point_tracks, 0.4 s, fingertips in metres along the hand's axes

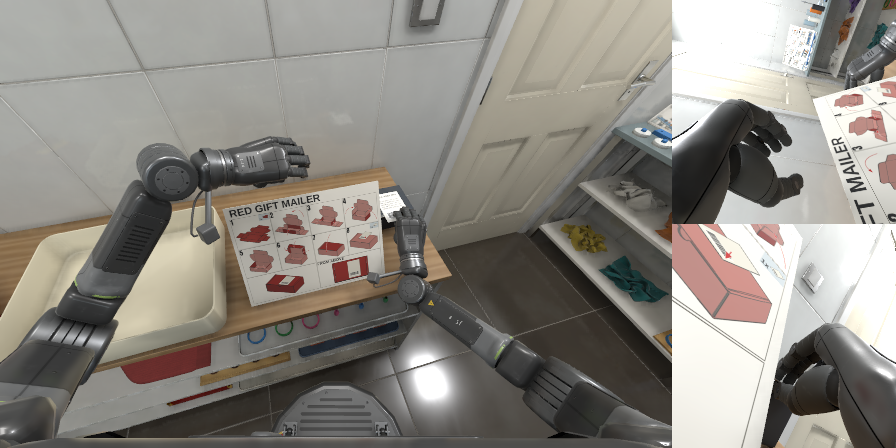R 177 -18 761, 0 -44 90, 0 -90 -44, 0, tips 16 42 123, 21 55 125, 4 56 125, -12 54 122, -27 53 109. L -94 -100 544, 26 -7 96, -93 23 27, 34, tips 15 -22 124, 21 -71 125, 4 -72 125, -12 -72 122, -28 -74 109. Base. Head 0 50. Camera 1450, 0 -64 -77
0: (406.4, 237.1, 0.653)
1: (396.0, 220.0, 0.765)
2: (396.7, 213.7, 0.756)
3 thumb: (0.016, 0.042, 0.123)
4 index: (0.021, 0.055, 0.125)
5 middle: (0.004, 0.056, 0.125)
6 ring: (-0.012, 0.054, 0.122)
7 little: (-0.027, 0.053, 0.109)
10: (257.9, 166.8, 0.428)
11: (278.2, 178.0, 0.551)
12: (301.3, 170.6, 0.537)
13 thumb: (0.015, -0.022, 0.124)
14 index: (0.021, -0.071, 0.125)
15 middle: (0.004, -0.072, 0.125)
16 ring: (-0.012, -0.072, 0.122)
17 little: (-0.028, -0.074, 0.109)
base: (0.000, 0.000, 0.000)
head: (0.001, 0.872)

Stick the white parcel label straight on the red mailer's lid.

0: (407.3, 234.3, 0.646)
1: (396.6, 217.5, 0.758)
2: (397.4, 211.1, 0.750)
3 thumb: (0.016, 0.055, 0.119)
4 index: (0.020, 0.049, 0.122)
5 middle: (0.004, 0.052, 0.123)
6 ring: (-0.012, 0.050, 0.120)
7 little: (-0.028, 0.053, 0.109)
10: (258.1, 166.8, 0.428)
11: (278.3, 178.0, 0.551)
12: (301.5, 170.6, 0.536)
13 thumb: (0.015, -0.022, 0.125)
